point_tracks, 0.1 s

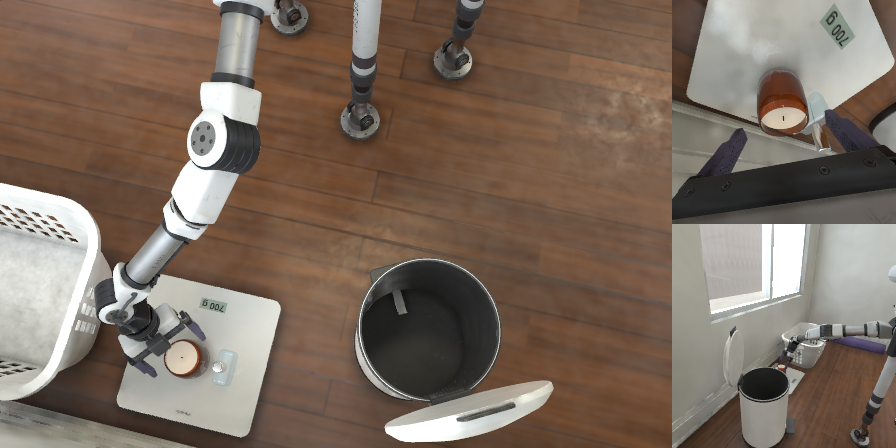R -325 261 1290, 29 57 77, 79 -59 14, 109. Camera 1445, -1 -26 -97
0: (144.4, 325.7, 1.197)
1: (148.5, 371.6, 1.281)
2: (201.1, 332.2, 1.299)

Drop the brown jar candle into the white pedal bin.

0: (153.2, 330.7, 1.228)
1: (156.4, 374.8, 1.311)
2: (206.8, 338.6, 1.329)
